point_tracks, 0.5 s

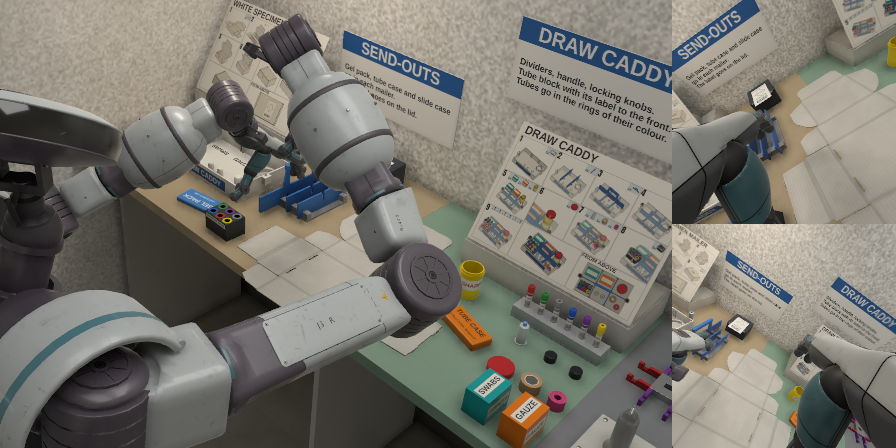R -24 -156 1467, -7 83 56, 69 -37 63, 119, tips 21 -45 130, 30 160 131, 6 161 131. L -157 -76 1780, -13 87 47, -65 28 -71, 119, tips 21 44 130, 30 -159 130, 6 -160 132. Base. Camera 1963, 7 -83 -56
0: (326.4, 81.6, 1.400)
1: (296.0, 151.9, 1.423)
2: (347.4, 129.9, 1.510)
3: (0.021, -0.045, 0.130)
4: (0.030, 0.160, 0.131)
5: (0.006, 0.161, 0.131)
10: (271.1, 141.7, 1.724)
11: (244.2, 197.9, 1.731)
12: (287.3, 182.5, 1.829)
13: (0.021, 0.044, 0.130)
14: (0.030, -0.159, 0.130)
15: (0.006, -0.160, 0.132)
base: (0.000, 0.000, 0.000)

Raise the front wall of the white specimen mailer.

0: (326.4, 81.6, 1.400)
1: (295.9, 151.9, 1.423)
2: (347.3, 129.9, 1.510)
3: (0.021, -0.044, 0.130)
5: (0.006, 0.160, 0.131)
10: (279.4, 143.3, 1.721)
11: (251.6, 199.0, 1.732)
12: (294.6, 182.9, 1.829)
13: (0.021, 0.044, 0.131)
14: (0.030, -0.160, 0.131)
